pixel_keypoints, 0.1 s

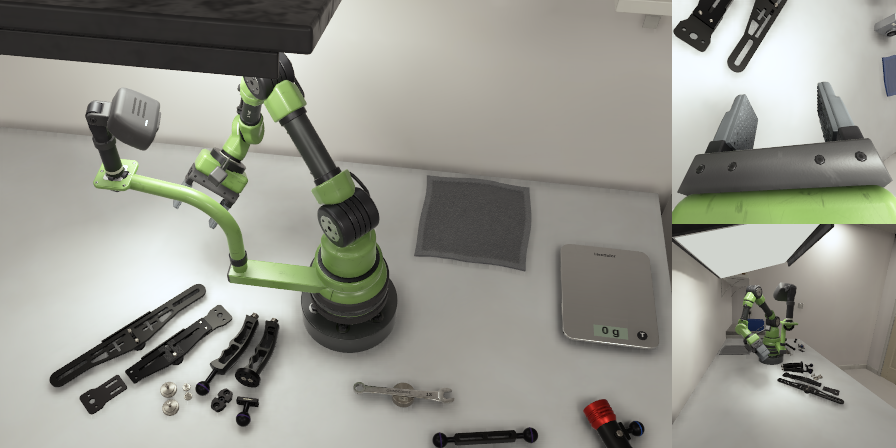R -257 -26 1442, -55 82 16, -81 -48 -33, 65. Camera 1240, -2 -64 -77

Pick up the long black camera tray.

R395410509376507498339468511
